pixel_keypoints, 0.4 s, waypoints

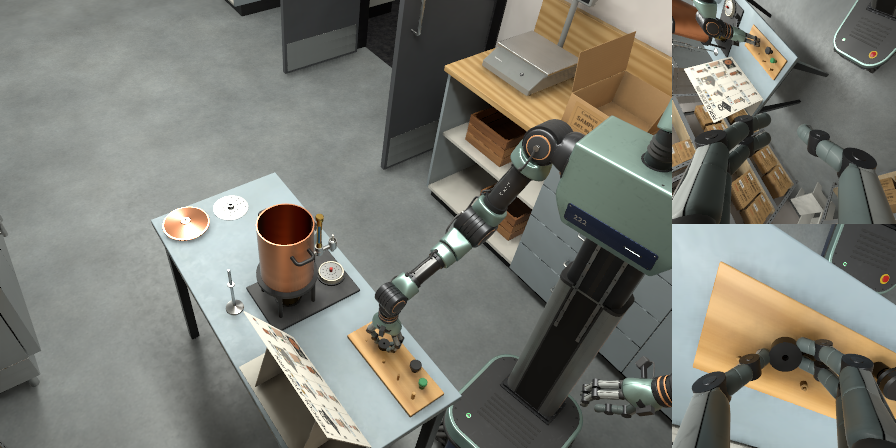R 149 370 1789, -2 69 73, 89 34 -29, 27, tips 0 -22 145, 12 22 146, -12 22 147. L 559 388 1247, -55 37 75, 77 57 28, 28, tips 0 23 145, 12 -22 147, -12 -22 146. Base. Camera 2363, 3 -69 -73

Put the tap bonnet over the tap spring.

R547615491539647490548652493t500514495i500489497m500489497 L807752500763774501747756499t500500500i500500500m500500500 B500500500
